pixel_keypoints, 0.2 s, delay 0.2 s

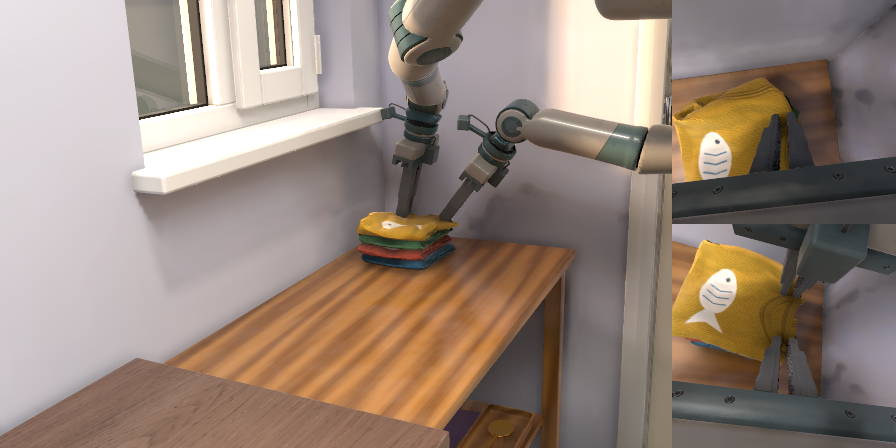R 236 -23 1594, -42 67 62, 47 -42 77, 10. L 147 -31 1645, -14 89 44, 49 -33 81, 10. Base. Camera 1285, -5 -96 -27

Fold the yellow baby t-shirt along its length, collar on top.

R641424499608489499613480499 L576401498 B500500500
